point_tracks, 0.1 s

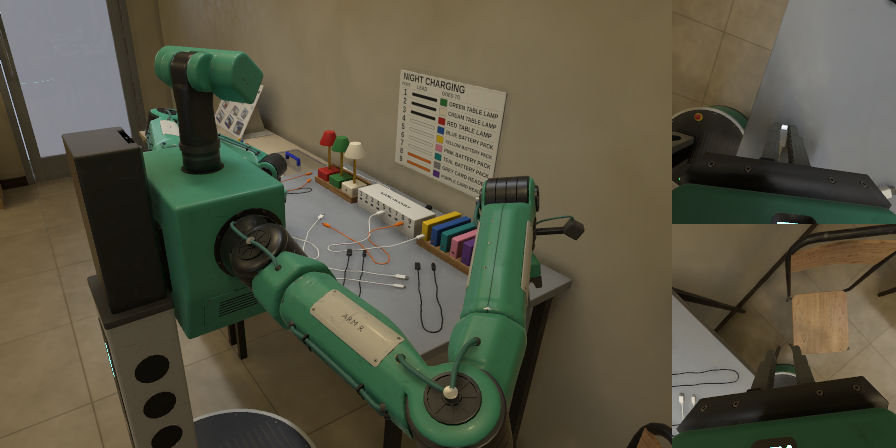R 320 143 846, 25 87 43, -2 45 -89, 25. L -230 -7 1577, -19 77 61, 73 -30 61, 12. Base. Camera 723, 1 -89 -45
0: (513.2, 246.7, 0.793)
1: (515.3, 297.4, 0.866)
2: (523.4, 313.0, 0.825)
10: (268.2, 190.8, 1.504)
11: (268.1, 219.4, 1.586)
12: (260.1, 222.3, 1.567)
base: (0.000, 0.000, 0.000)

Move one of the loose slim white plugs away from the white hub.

0: (513.1, 246.7, 0.793)
1: (515.2, 297.4, 0.865)
2: (523.3, 313.1, 0.825)
10: (268.3, 191.2, 1.505)
11: (266.9, 220.3, 1.583)
12: (261.8, 222.1, 1.571)
